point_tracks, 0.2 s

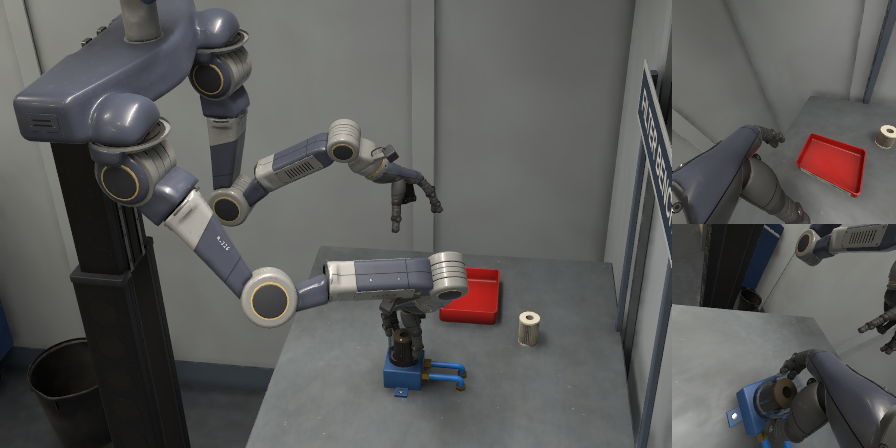R 129 220 1690, 5 86 52, -48 -43 76, 66, tips 14 6 124, 24 87 125, 6 87 125, -10 40 66, -22 39 59. L 169 -15 1888, 28 93 24, -77 36 -52, 96, tips 15 12 123, 24 -105 124, 6 -106 125, -10 -40 66, -22 -39 60. Base. Camera 2014, -5 -85 -52
0: (402.6, 287.3, 1.628)
1: (415.7, 351.7, 1.657)
2: (391.0, 327.3, 1.723)
3: (0.014, 0.006, 0.124)
4: (0.024, 0.087, 0.125)
5: (0.006, 0.087, 0.125)
6: (-0.010, 0.040, 0.066)
7: (-0.022, 0.039, 0.059)
10: (400.6, 162.2, 1.859)
11: (394.9, 226.0, 1.858)
12: (434.9, 206.3, 1.918)
13: (0.015, 0.012, 0.123)
14: (0.024, -0.105, 0.124)
15: (0.006, -0.106, 0.125)
16: (-0.010, -0.040, 0.066)
17: (-0.022, -0.039, 0.060)
base: (0.000, 0.000, 0.000)

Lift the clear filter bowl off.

0: (402.3, 287.7, 1.628)
1: (406.1, 354.1, 1.653)
2: (400.5, 325.6, 1.727)
3: (0.015, 0.005, 0.124)
4: (0.024, 0.088, 0.125)
7: (-0.021, 0.039, 0.060)
10: (400.3, 162.3, 1.859)
11: (394.7, 226.1, 1.858)
12: (434.6, 206.3, 1.918)
14: (0.023, -0.106, 0.124)
17: (-0.022, -0.039, 0.059)
